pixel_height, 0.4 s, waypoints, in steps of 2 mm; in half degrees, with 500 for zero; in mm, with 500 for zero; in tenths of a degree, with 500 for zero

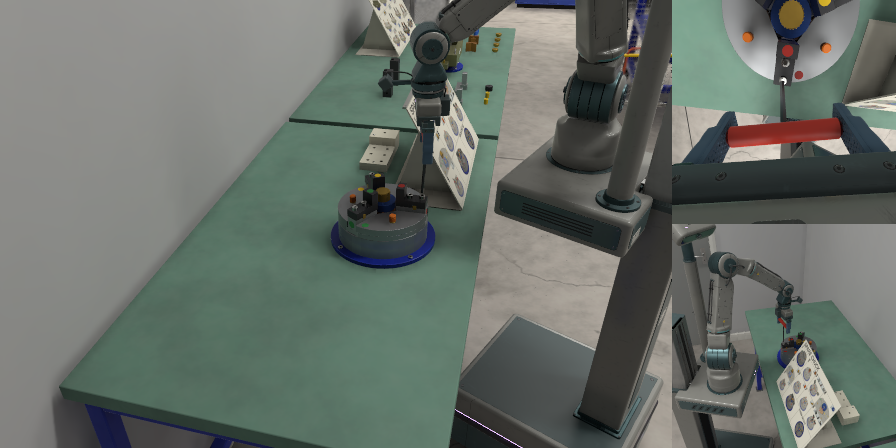R 172 590 1188, 1 100 0, 7 0 100, 95. Base. Camera 1679, -2 55 84, 100 4 0

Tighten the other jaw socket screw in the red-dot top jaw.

R424146545500397500490 B500500500
